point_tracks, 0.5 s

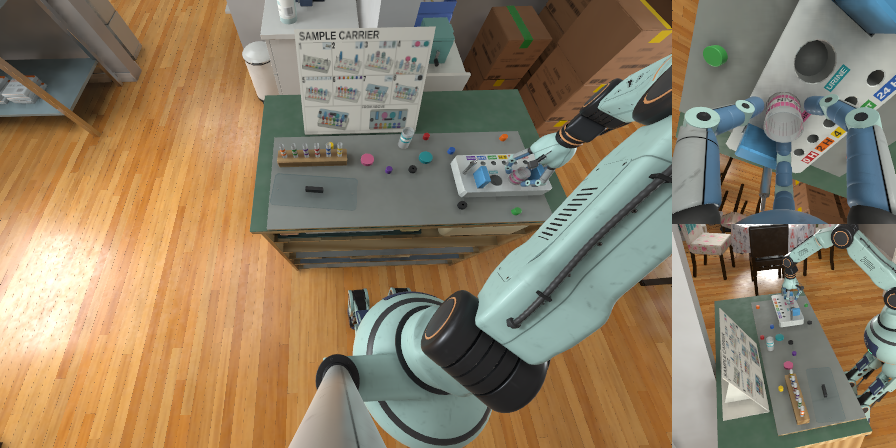R 579 -156 699, 1 37 93, -6 -93 37, 48, tips 0 -32 146, 28 16 146, -28 16 147. Base. Camera 1493, 0 -36 -93
0: (555.6, 146.6, 0.587)
1: (524.7, 182.3, 0.686)
2: (516.7, 163.9, 0.711)
3: (0.000, -0.032, 0.146)
4: (0.028, 0.016, 0.146)
5: (-0.028, 0.016, 0.147)
base: (0.000, 0.000, 0.000)

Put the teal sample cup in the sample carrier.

0: (566.8, 132.4, 0.548)
1: (532.3, 172.5, 0.647)
2: (523.5, 153.2, 0.672)
